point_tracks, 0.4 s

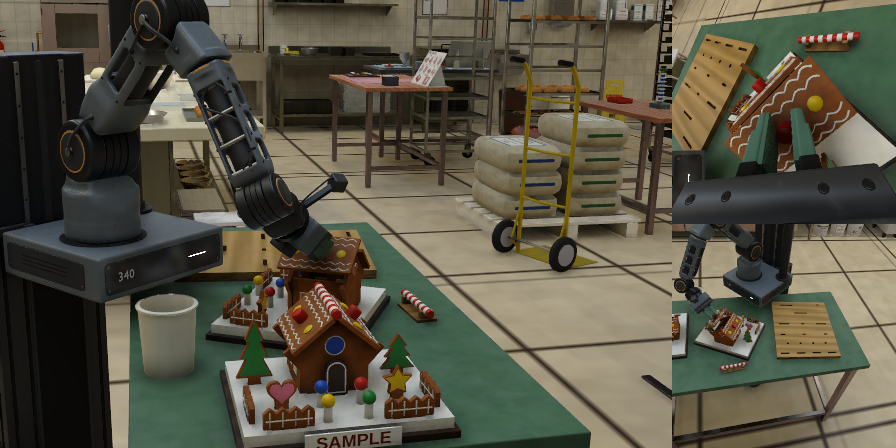R -30 34 1465, 42 36 83, 66 51 -55, 18. Base. Camera 559, 1 -97 -25
0: (284.3, 217.0, 1.365)
1: (310.2, 236.9, 1.475)
2: (324.3, 248.4, 1.454)
base: (0.000, 0.000, 0.000)

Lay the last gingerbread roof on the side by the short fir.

0: (284.1, 221.5, 1.375)
1: (309.8, 240.5, 1.485)
2: (322.4, 250.6, 1.467)
